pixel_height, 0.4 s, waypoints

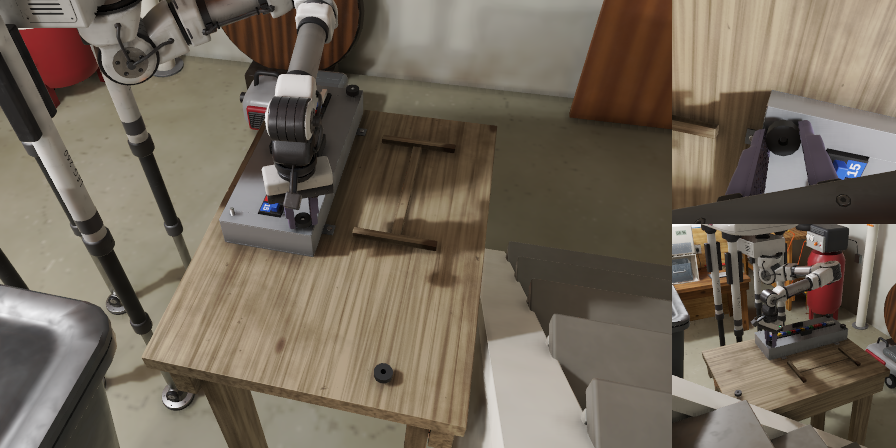R -88 777 713, 0 100 0, -98 0 -21, 29. Base. Camera 856, -3 74 67, 100 4 0

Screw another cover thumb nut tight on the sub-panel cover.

R301219079500612501494 B500500500
